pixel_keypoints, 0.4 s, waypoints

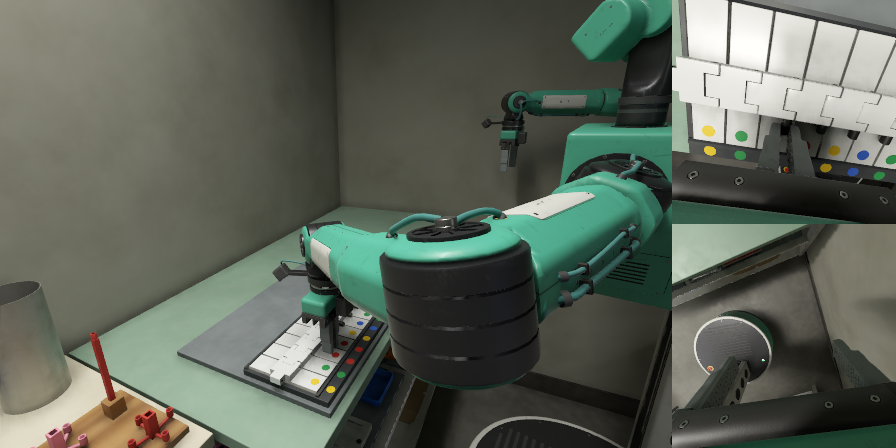R 598 -202 1208, 4 95 30, 61 -26 75, 110. L -11 230 671, 4 95 31, 46 -29 84, 9. Base. Camera 465, -4 -95 -30

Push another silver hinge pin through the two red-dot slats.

R674359500 L487591507492670501487679512 B500500500
